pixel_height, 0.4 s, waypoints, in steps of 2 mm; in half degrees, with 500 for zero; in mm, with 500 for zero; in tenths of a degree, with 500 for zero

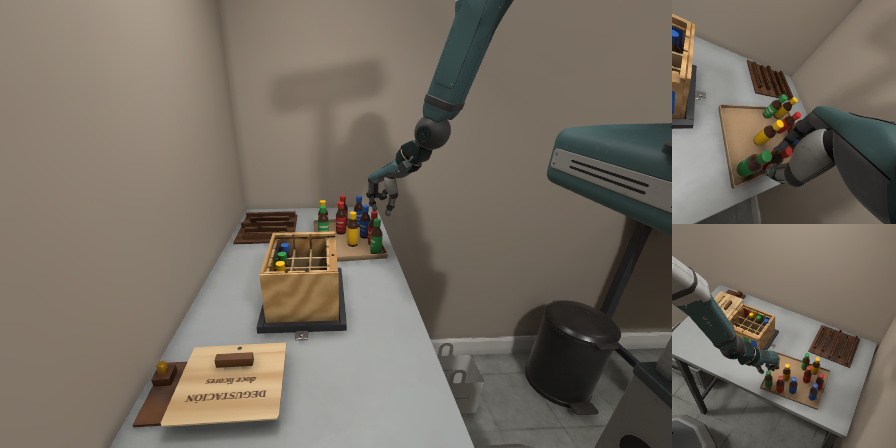R 116 317 780, 0 100 0, -71 0 70, 15, tips 15 26 125, 15 68 125, 7 44 74. Base. Camera 1254, 0 42 91, 100 1 0

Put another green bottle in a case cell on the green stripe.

R377214460500498500501t500500500i500500500m500500499
